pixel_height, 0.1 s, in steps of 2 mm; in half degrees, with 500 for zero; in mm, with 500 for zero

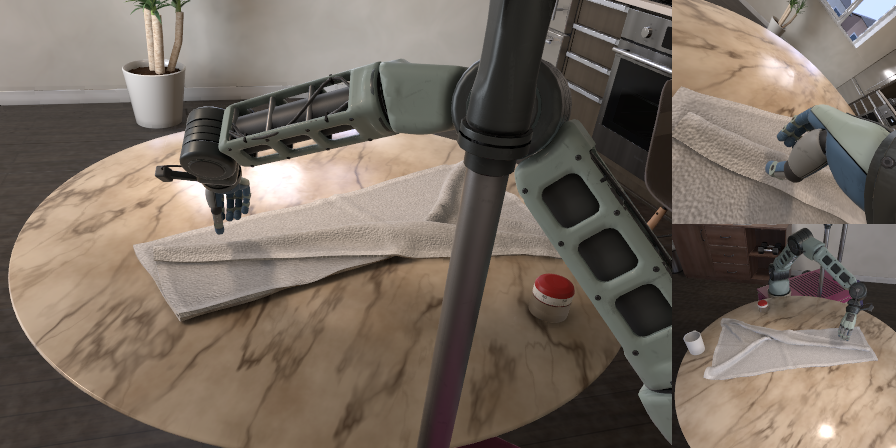R -169 518 890, 1 100 1, 0 -1 100, 30, tips 13 18 104, 18 60 105, 3 61 105, -11 61 102, -24 63 92. Camera 1337, 3 50 87, 100 -5 0

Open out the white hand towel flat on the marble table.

R191225405500511500501t500499500m500500500r500500500l500500500
